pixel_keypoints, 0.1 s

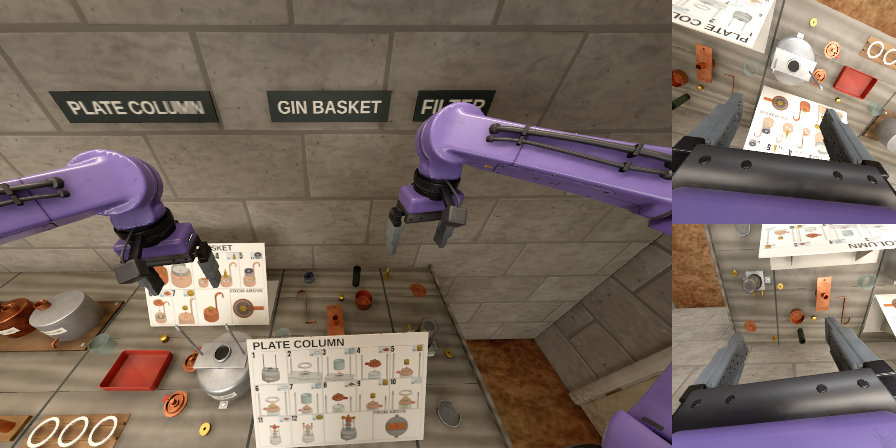R 163 37 454, 0 78 63, -99 10 -13, 94. L -283 110 424, 0 78 63, -99 10 -13, 94. Base. Head -9 39. Camera 791, 0 -78 -63

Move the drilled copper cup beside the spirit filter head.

R594449500 L318514499 B531499440
